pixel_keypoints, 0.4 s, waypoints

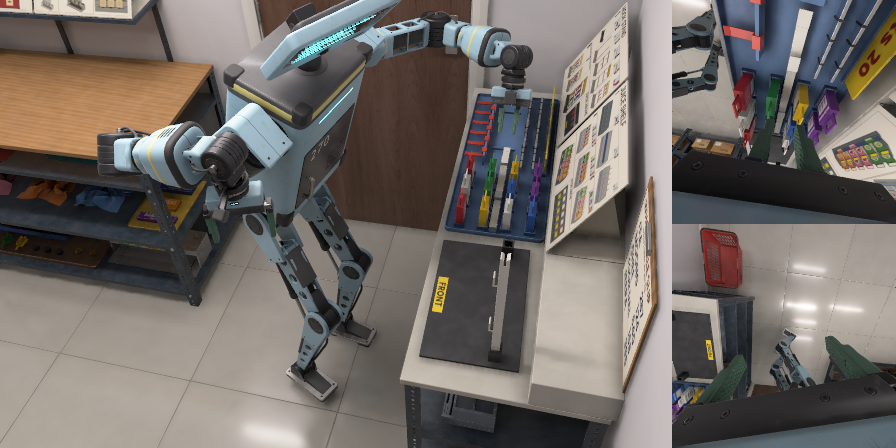R -193 19 1450, 9 71 70, -99 11 1, 110. L 505 -280 2033, -6 96 29, 95 15 -29, 28. Base. Camera 1448, -10 -71 -70

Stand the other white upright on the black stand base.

R396451499438509499377519499 L674296499677359499661356499 B496515523
